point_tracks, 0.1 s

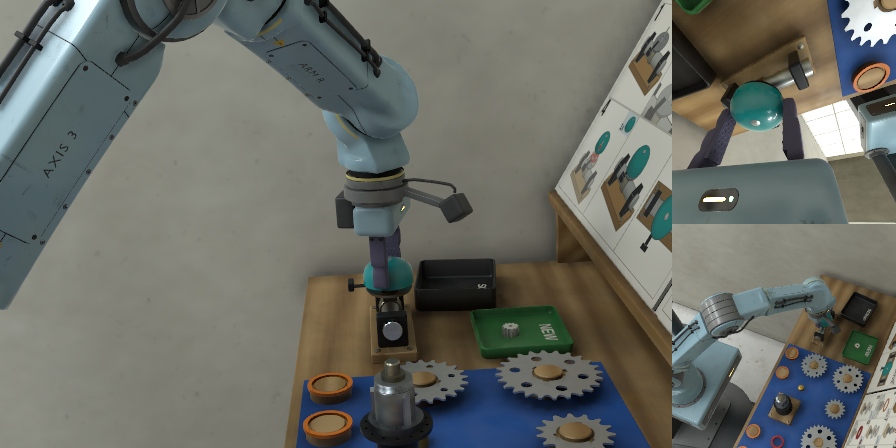R 51 57 1011, 8 95 30, -26 31 -91, 56. Camera 440, -8 -95 -29
0: (373.9, 169.4, 0.975)
1: (388.2, 262.3, 1.046)
2: (373.2, 287.0, 0.976)

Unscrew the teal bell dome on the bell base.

0: (384.5, 169.5, 0.975)
1: (386.0, 264.5, 1.043)
2: (396.4, 284.9, 0.979)
